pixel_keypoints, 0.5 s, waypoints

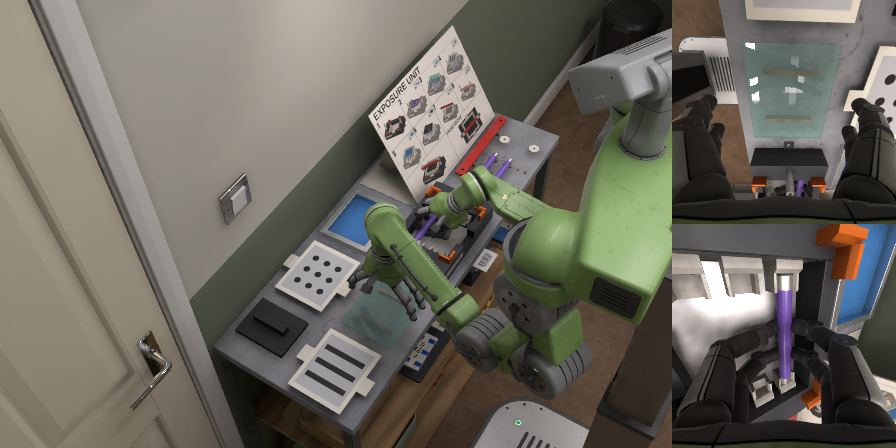R 233 3 1986, -36 35 86, -75 -66 -4, 8, tips 18 -11 144, 18 13 145, -18 13 145, -18 -11 144. L 115 163 1782, 6 64 76, -82 -40 40, 126, tips 18 82 142, 18 -81 143, -18 -81 143, -18 81 143. Base. Camera 1562, -7 -64 -76

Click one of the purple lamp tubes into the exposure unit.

R612472501593505500587497501t500538471i500448452m500447451r500551453 L546557503521584502575625502t500499501i500500500m500500500r500499500 B501500501
